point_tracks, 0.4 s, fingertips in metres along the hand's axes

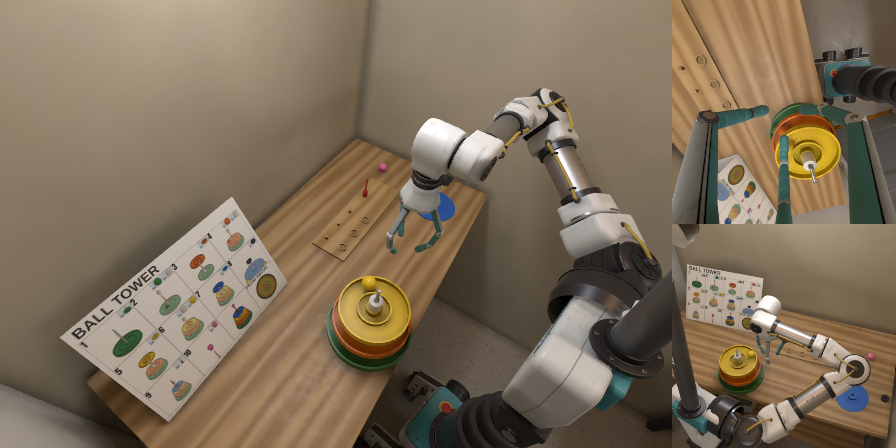R 169 48 834, -6 66 75, 12 75 -65, 53, tips 0 -33 199, 29 17 199, -29 17 199. Base. Camera 862, 5 -65 -76
0: (414.9, 208.6, 0.744)
1: (399.9, 231.1, 0.858)
2: (407.3, 254.5, 0.810)
3 thumb: (0.000, -0.033, 0.199)
4 index: (0.029, 0.017, 0.199)
5 middle: (-0.029, 0.017, 0.199)
base: (0.000, 0.000, 0.000)

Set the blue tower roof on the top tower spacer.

0: (428.2, 189.4, 0.835)
1: (413.1, 211.8, 0.949)
2: (420.4, 231.9, 0.901)
4 index: (0.029, 0.016, 0.199)
